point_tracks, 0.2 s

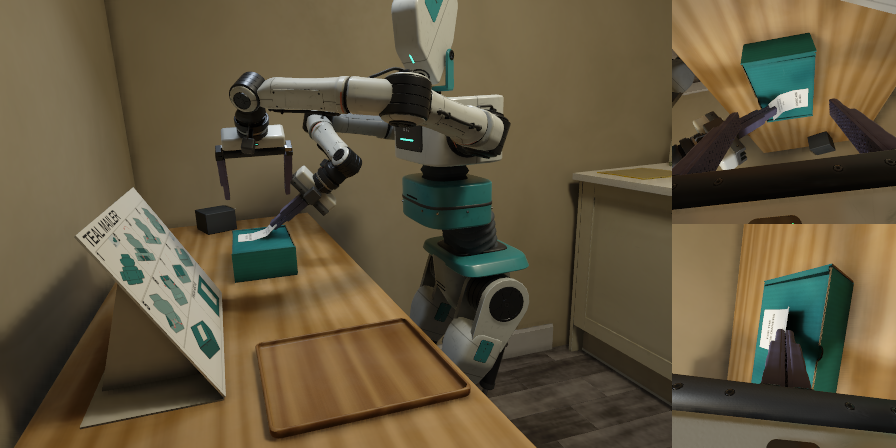R -163 -2 1243, -74 60 30, 67 67 31, 0. L -183 -79 1074, -6 68 73, -98 10 -18, 128. Base. Camera 393, -6 -97 -24
0: (306.9, 194.8, 1.207)
1: (272.3, 219.7, 1.240)
2: (277.7, 224.8, 1.247)
10: (253.1, 148.4, 0.986)
11: (224.4, 192.2, 1.060)
12: (288.1, 186.5, 1.087)
base: (0.000, 0.000, 0.000)

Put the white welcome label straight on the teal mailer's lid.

0: (307.5, 196.5, 1.207)
1: (271.3, 219.8, 1.239)
2: (280.4, 228.2, 1.250)
10: (253.1, 148.5, 0.986)
11: (224.3, 192.3, 1.060)
12: (288.1, 186.6, 1.087)
